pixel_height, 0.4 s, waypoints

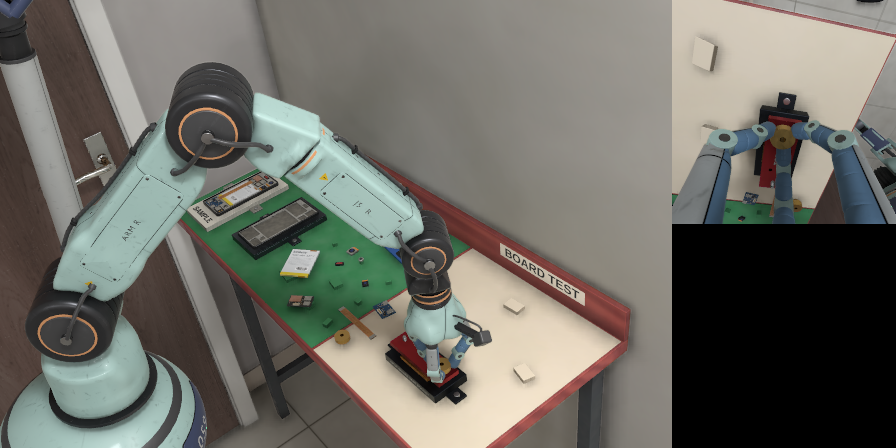R 11 903 805, 0 100 0, -97 0 -25, 21, tips 0 -19 146, 15 9 146, -16 9 146. Base. Camera 959, -11 59 80, 98 18 0

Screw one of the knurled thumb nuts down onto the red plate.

R440363056500469500507t500496500i504501500m496502500 B500500500
